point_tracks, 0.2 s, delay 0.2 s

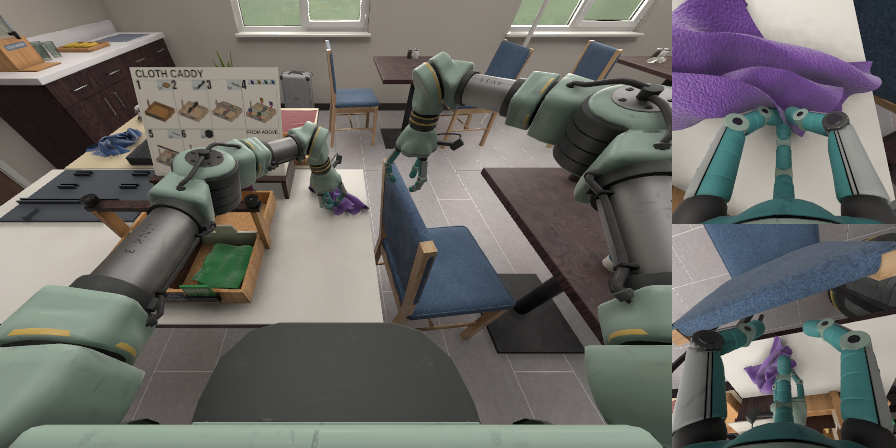R 193 -122 623, 0 67 75, -68 55 -49, 51, tips 0 -33 146, 29 17 147, -29 17 146. L -10 -66 752, 21 60 77, 98 -13 -16, 0, tips 0 9 144, 5 -5 142, -6 -4 143. Base. Head 0 48. Camera 535, 0 -67 -75
0: (417.4, 137.0, 0.533)
1: (412.1, 172.8, 0.640)
2: (398.5, 184.4, 0.606)
3: (0.000, -0.033, 0.146)
4: (0.029, 0.017, 0.147)
5: (-0.029, 0.017, 0.146)
10: (323.1, 175.6, 0.660)
11: (335.0, 202.7, 0.751)
12: (329.1, 203.6, 0.754)
13: (0.000, 0.009, 0.144)
14: (0.005, -0.005, 0.142)
15: (-0.006, -0.004, 0.143)
base: (0.000, 0.000, 0.000)
head: (0.000, 0.837)

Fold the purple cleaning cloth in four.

0: (414.4, 137.2, 0.537)
1: (408.6, 173.8, 0.640)
2: (397.3, 183.3, 0.612)
3: (0.000, -0.030, 0.146)
4: (0.023, 0.013, 0.145)
5: (-0.024, 0.014, 0.145)
10: (321.8, 175.2, 0.657)
11: (334.9, 202.3, 0.747)
12: (327.0, 203.5, 0.752)
13: (0.000, -0.006, 0.135)
14: (-0.012, 0.007, 0.129)
15: (0.012, 0.007, 0.130)
